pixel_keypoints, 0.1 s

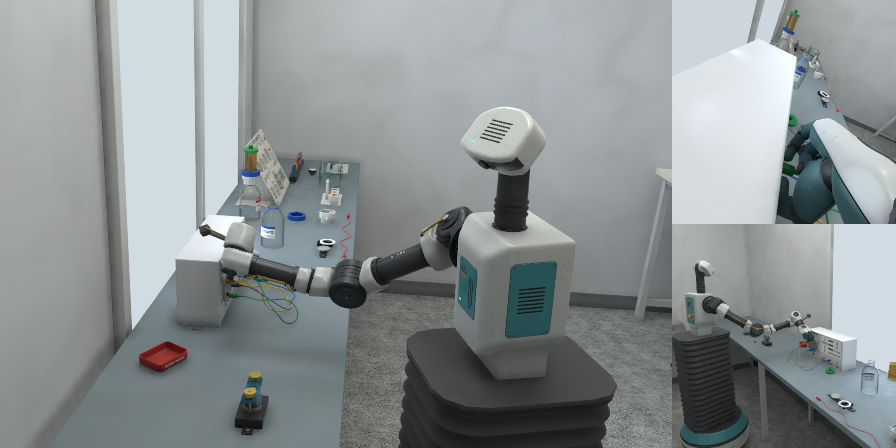R -292 144 1941, -27 83 50, 19 -46 87, 11, tips 16 29 106, 18 64 107, 7 45 65, -10 43 57, -23 42 52. Base. Camera 896, 5 -95 -32

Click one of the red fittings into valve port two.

R406523500396578500399569500t501501500i499501501m500501506r500497506l501499504 B500500500
